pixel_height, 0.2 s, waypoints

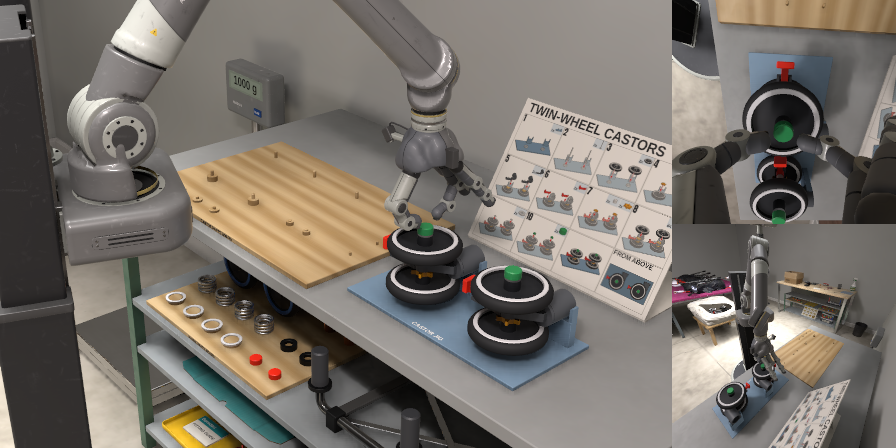R 158 745 1517, 2 100 1, 77 -2 63, 31, tips 0 -28 158, 30 125 157, 0 26 160, -30 124 157. Base. Camera 907, 0 44 90, 100 0 0

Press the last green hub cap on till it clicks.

R425222157500500500501t500499500i500500500m500500500r500501499
